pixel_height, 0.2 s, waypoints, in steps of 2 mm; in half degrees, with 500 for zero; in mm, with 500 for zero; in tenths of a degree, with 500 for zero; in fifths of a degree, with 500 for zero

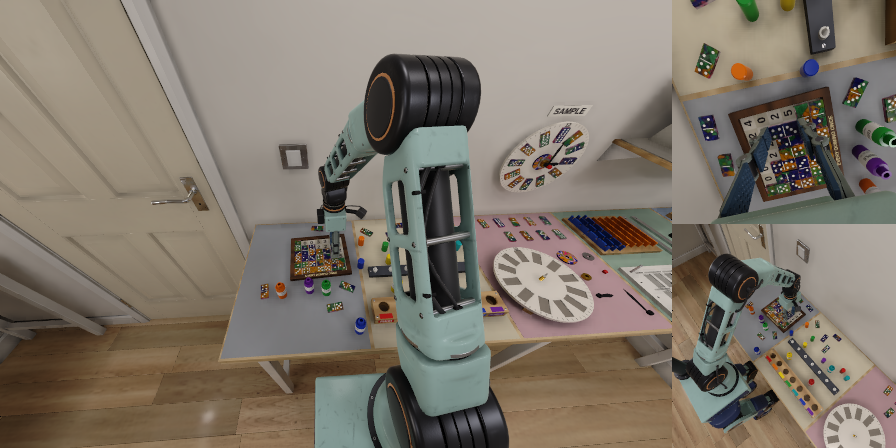R -5 604 494, 0 100 -1, 12 -1 -99, 47. Base. Head -3 45. Camera 1500, 0 71 71, 100 0 0

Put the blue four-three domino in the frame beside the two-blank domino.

R333246446500500500497
